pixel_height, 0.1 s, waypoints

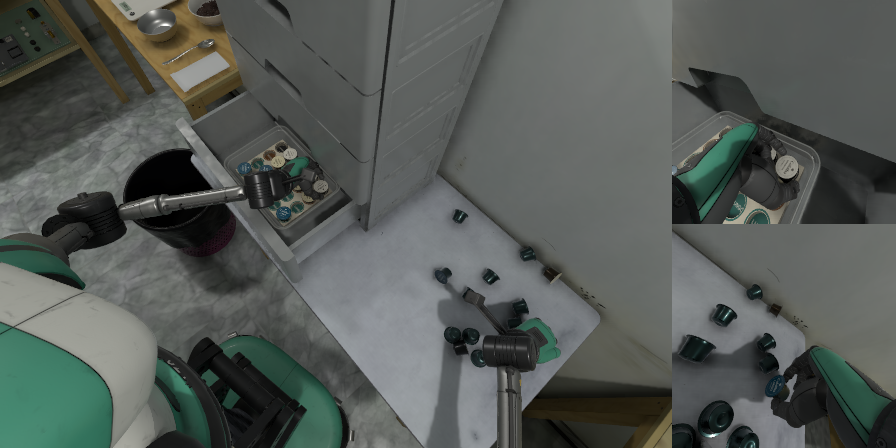R 352 812 108, 6 99 -12, 89 0 45, 12, tips 15 28 124, 15 66 125, 6 44 70, -10 40 62, -21 40 56. L -61 790 485, 48 88 1, -1 2 -100, 26, tips 15 -19 124, 15 -75 125, 7 -44 69, -10 -40 61, -22 -40 54. Base. Camera 850, -2 90 43, 100 3 0

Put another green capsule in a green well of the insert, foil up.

R513337058500500500488t501510498i501490498m500500497r500500497l500500500 L319182075500500499501t500500500i500500500m500500504r500500504l501501504 B500500500
